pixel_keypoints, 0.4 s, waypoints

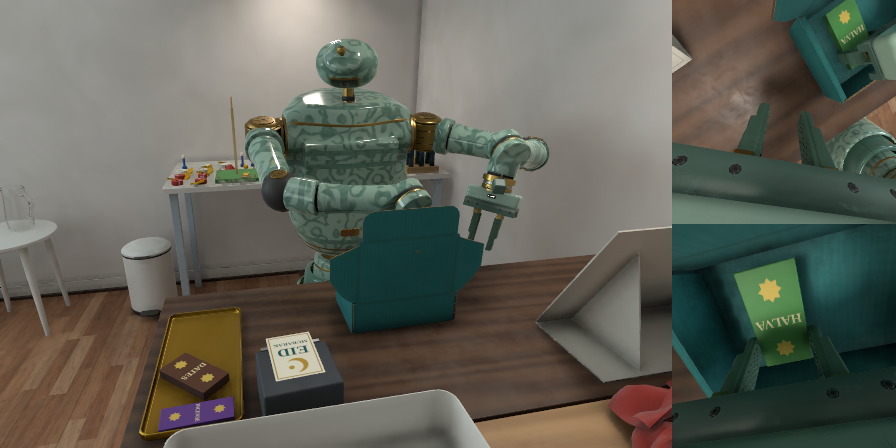R 157 146 996, 1 94 33, -97 8 -22, 51. L 325 41 991, -23 96 19, -83 -29 48, 32. Base. Camera 518, 0 -94 -34

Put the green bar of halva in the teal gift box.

R569533506580603505554608507 L658449500 B500500500
